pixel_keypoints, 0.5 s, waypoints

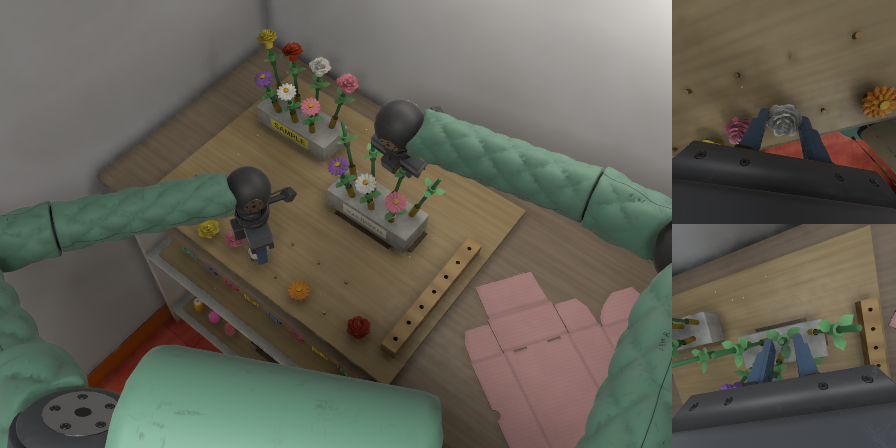R 137 -117 1312, 13 26 96, 77 58 -26, 27. L -165 54 1377, 0 57 82, 36 77 -53, 43. Base. Camera 2017, 0 -56 -83

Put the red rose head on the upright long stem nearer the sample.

R581376444571404449590424448 L436438448445506454434476451 B500500499
